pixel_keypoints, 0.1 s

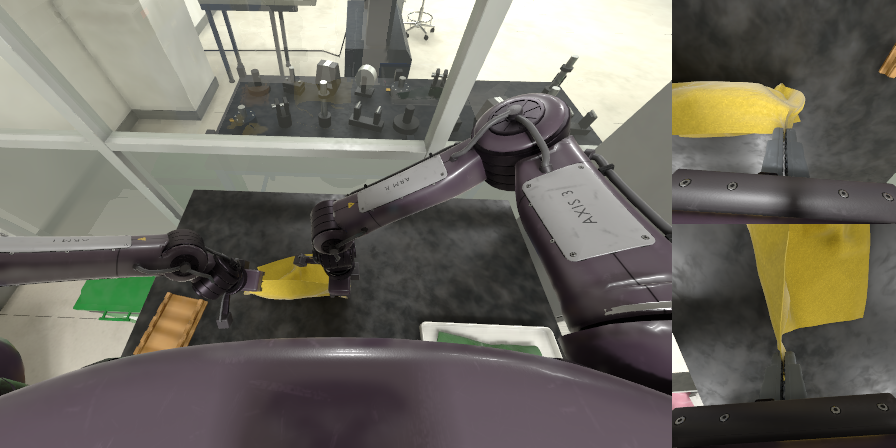R 19 161 674, 9 53 85, 3 -85 52, 2. L -231 153 684, 0 25 97, -100 -9 2, 2. Base. Head 0 58. Camera 1621, 0 -53 -85

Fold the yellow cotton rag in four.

R503588502506614505506606499 L398602507412603504417603504 B500500500
